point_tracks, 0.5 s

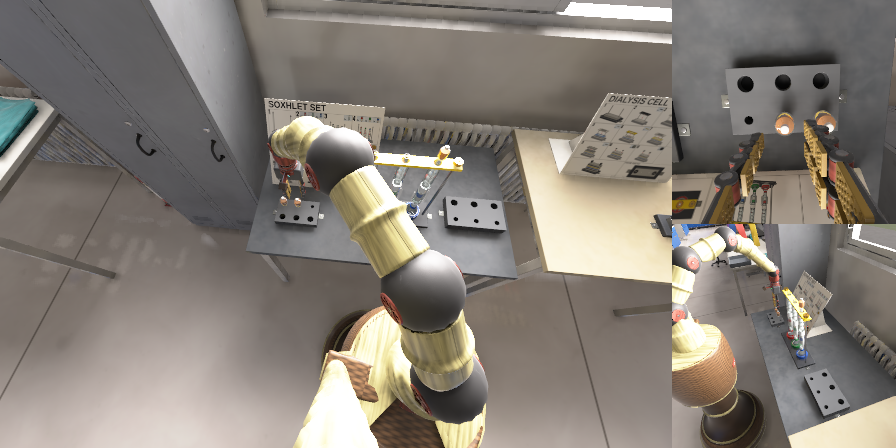R -161 -125 1022, 0 41 91, -99 -9 4, 45. Base. Camera 1736, 0 -41 -91
0: (289.6, 173.6, 0.913)
1: (302.5, 192.2, 1.021)
2: (286.2, 190.7, 1.024)
base: (0.000, 0.000, 0.000)

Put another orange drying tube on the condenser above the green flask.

0: (291.0, 178.3, 0.941)
1: (303.1, 195.9, 1.049)
2: (287.9, 194.5, 1.051)
